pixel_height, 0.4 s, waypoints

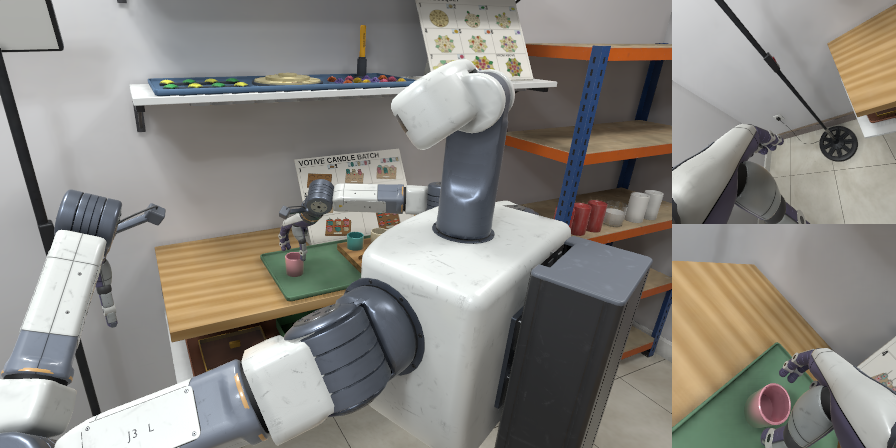R -113 597 1201, -1 100 0, -64 -1 77, 69, tips 15 5 125, 24 88 126, 6 89 126, -10 40 66, -22 39 59. L -400 439 663, 0 100 0, 73 0 -68, 96, tips 15 12 123, 21 -106 124, 4 -106 125, -12 -107 122, -28 -104 102. Base. Camera 675, 1 39 92, 100 -2 0

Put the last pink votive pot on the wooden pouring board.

R293258050500500500477t500506500i500485500m500485499r500500500l500500500 L096305236 B500500500
